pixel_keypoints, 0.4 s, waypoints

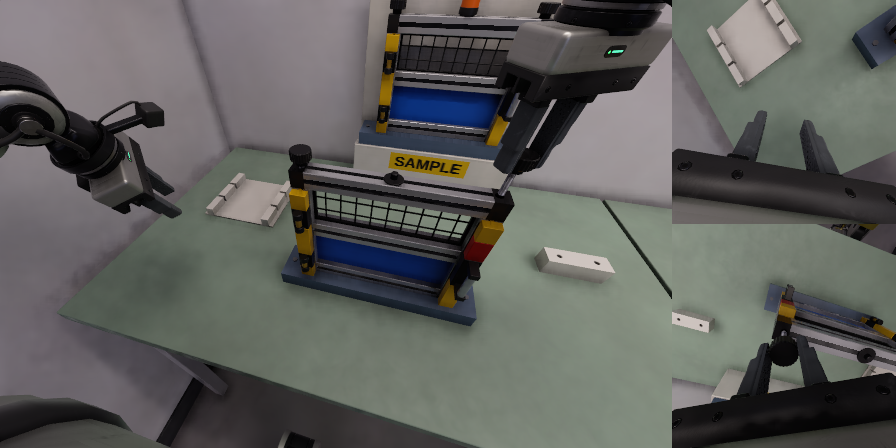R 210 -75 291, 0 71 71, -97 19 -18, 30. L -290 -42 446, 11 36 93, 48 80 -36, 41. Base. Head 15 45. Camera 480, 0 -71 -71

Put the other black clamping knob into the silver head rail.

R752221530694406518664414524 L267401500 B500500500
